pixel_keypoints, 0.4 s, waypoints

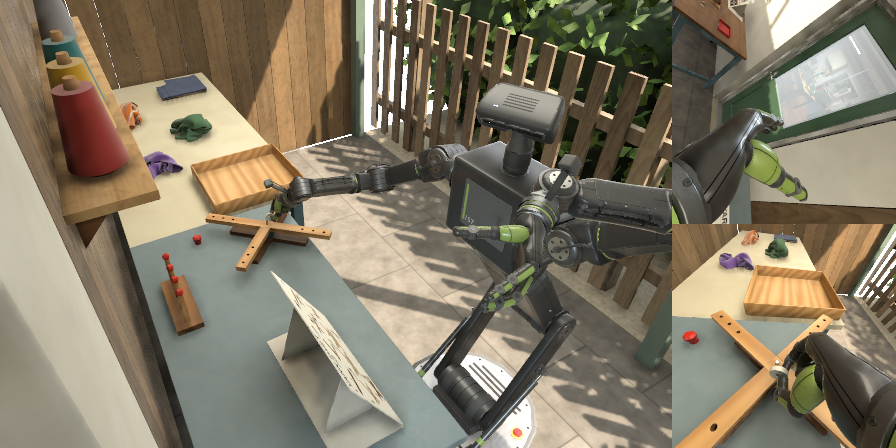R -230 -20 1757, -44 78 44, -16 -55 82, 0, tips 18 35 106, 19 54 108, 6 45 63, -10 42 56, -22 42 51. L 210 60 743, -97 19 -18, -26 -81 53, 96, tips 15 12 123, 21 -106 124, 4 -106 125, -13 -107 122, -28 -104 102. Base. Camera 1151, -2 -80 -60

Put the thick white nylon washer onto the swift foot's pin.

R458465470444512462444509463t501504498i501494497m500500500r500500500l501499500 L708535499623512499654609499 B500500499
